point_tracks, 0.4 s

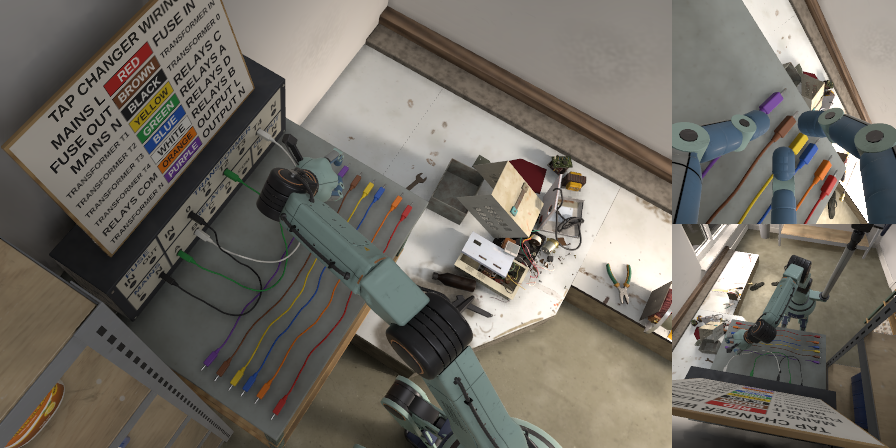R -8 -112 1310, 34 -24 91, 94 7 -33, 25, tips 0 -21 146, 18 10 146, -18 10 147. Base. Camera 1246, 7 -39 -92
0: (309.7, 180.3, 1.201)
1: (321.1, 169.4, 1.318)
2: (341.2, 170.4, 1.303)
3: (0.000, -0.021, 0.146)
4: (0.018, 0.010, 0.146)
5: (-0.018, 0.010, 0.147)
base: (0.000, 0.000, 0.000)

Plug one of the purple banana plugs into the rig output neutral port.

0: (310.0, 181.0, 1.206)
1: (321.2, 170.1, 1.323)
2: (341.5, 171.1, 1.308)
3: (0.000, -0.021, 0.147)
